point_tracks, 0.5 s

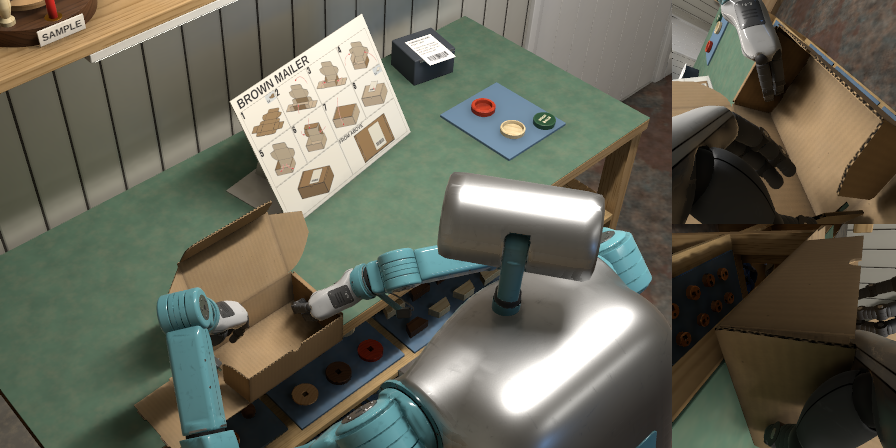R -49 154 1842, -42 8 90, -81 40 -42, 4, tips 11 38 123, 21 55 124, 4 57 124. L -205 211 1705, -26 58 77, -68 46 -57, 38, tips 15 -21 124, 21 -74 125, 4 -74 125. Base. Camera 2197, -1 -72 -69
0: (335.9, 303.3, 1.734)
1: (314.5, 300.9, 1.847)
2: (304.3, 306.4, 1.837)
3: (0.011, 0.038, 0.123)
4: (0.021, 0.055, 0.124)
5: (0.004, 0.057, 0.124)
10: (230.8, 307.8, 1.612)
11: (206.8, 351.3, 1.688)
12: (231.3, 333.7, 1.722)
13: (0.015, -0.021, 0.124)
14: (0.021, -0.074, 0.125)
15: (0.004, -0.074, 0.125)
base: (0.000, 0.000, 0.000)

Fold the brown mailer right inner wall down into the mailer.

0: (336.1, 304.4, 1.734)
1: (313.7, 301.7, 1.846)
2: (305.0, 306.3, 1.838)
3: (0.018, 0.063, 0.112)
4: (0.020, 0.042, 0.117)
5: (0.005, 0.051, 0.121)
10: (230.4, 298.1, 1.594)
11: (205.8, 342.8, 1.669)
12: (231.2, 324.9, 1.703)
13: (0.015, -0.019, 0.124)
